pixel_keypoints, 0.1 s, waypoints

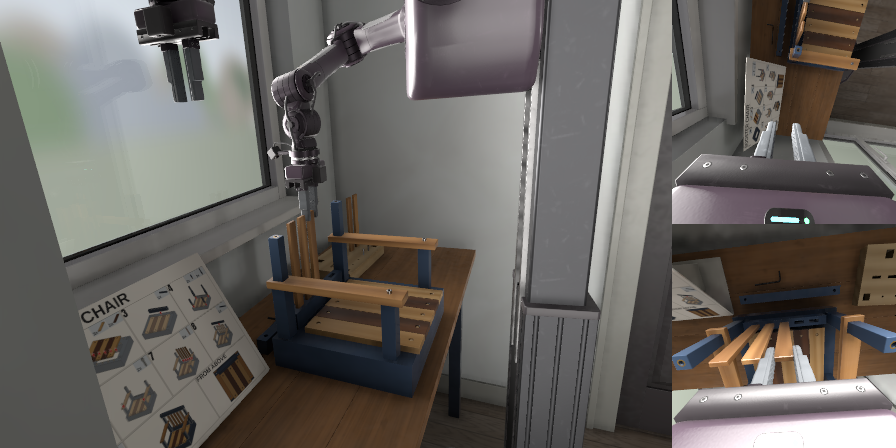R -62 -24 936, 6 96 28, 42 -28 86, 25. L -228 -201 608, 7 95 29, 93 4 -36, 22. Base. Camera 546, -7 -96 -29

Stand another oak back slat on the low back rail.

R469408500467488496478479504 L338175500363303500342306500 B500500500
